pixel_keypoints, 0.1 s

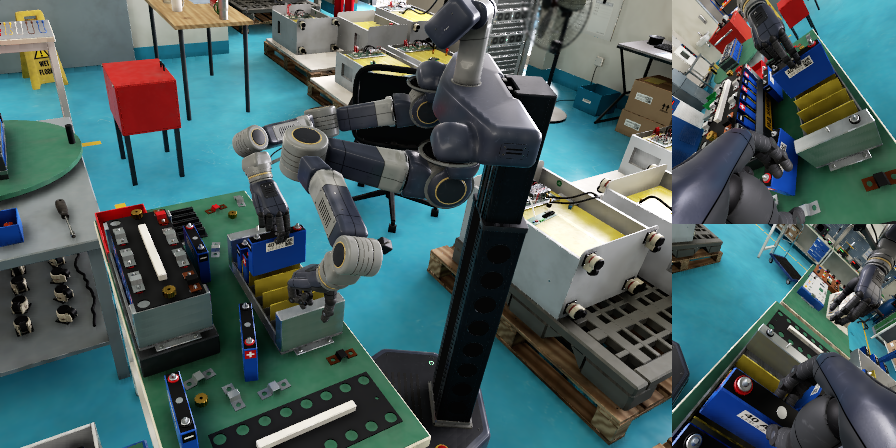R -146 24 1346, -3 85 53, 50 47 -73, 24, tips 15 27 125, 23 66 126, 5 66 126, -10 43 56, -22 41 51. L -41 171 1089, -5 83 55, 67 44 -60, 40, tips 15 -19 124, 24 -74 126, 6 -74 125, -10 -40 66, -21 -39 59. Base. Camera 962, 6 -83 -55

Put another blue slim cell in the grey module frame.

R441462509439519505445527513t503534486i498481493m500483493r500500500l501499501 L481554500489637498468612502t500500500i500500499m500500501r500500500l500500500 B500500500
